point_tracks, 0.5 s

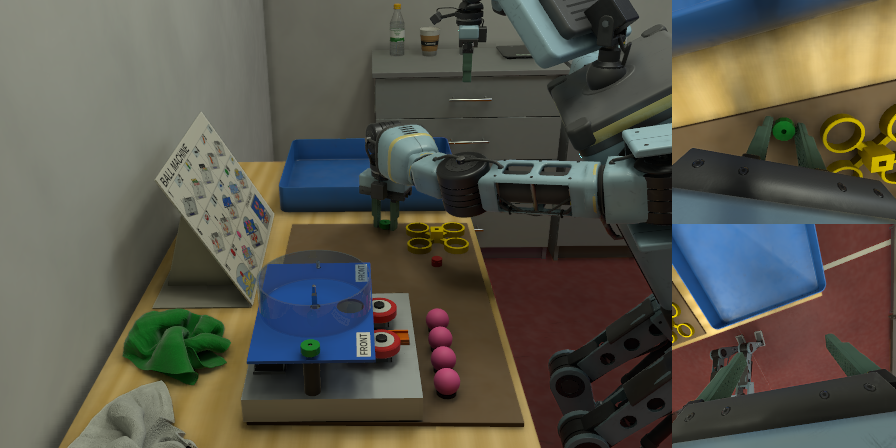R 336 -392 1840, 3 91 42, 16 -42 89, 110. L 115 -2 1657, 3 90 43, 88 18 -44, 31. Base. Camera 728, -3 -90 -42
0: (467.8, 23.1, 1.789)
1: (465.9, 76.9, 1.782)
2: (465.6, 65.2, 1.898)
10: (384.4, 173.8, 1.605)
11: (394.6, 224.1, 1.646)
12: (374.5, 220.1, 1.668)
base: (0.000, 0.000, 0.000)

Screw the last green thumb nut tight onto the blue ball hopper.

0: (467.9, 23.0, 1.789)
1: (466.0, 76.8, 1.782)
2: (465.6, 65.1, 1.898)
10: (383.5, 169.4, 1.596)
11: (391.1, 219.5, 1.639)
12: (376.2, 216.6, 1.656)
